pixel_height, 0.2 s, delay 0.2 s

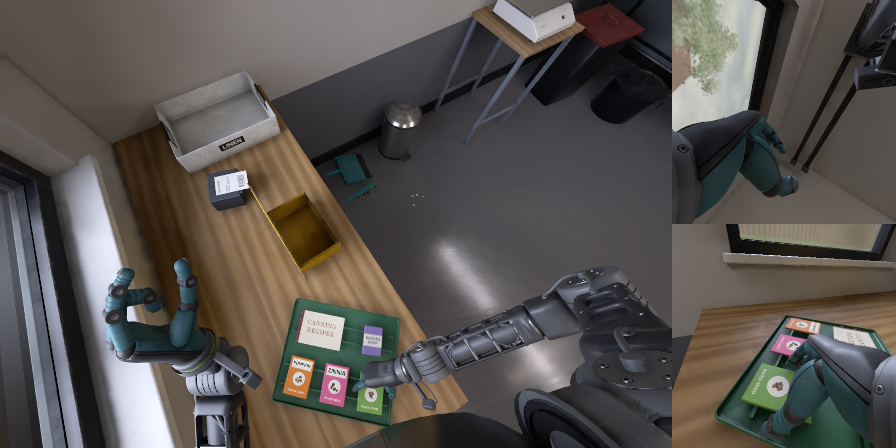R 104 868 -155, -8 87 -49, -99 0 16, 61, tips 15 -5 124, 15 98 126, 6 44 74, -10 40 66. L -206 301 60, 16 -54 83, 57 73 36, 25, tips 15 -19 124, 16 -75 126, 6 -44 74, -10 -40 66. Base. Head -22 68. Camera 896, 0 93 38, 100 0 0

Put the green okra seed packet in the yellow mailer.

R372391031500499500486t500511500i500491500m500500500r500500500 L155274595500500500499t500500500i499501500m500500500r500500500 B500500500
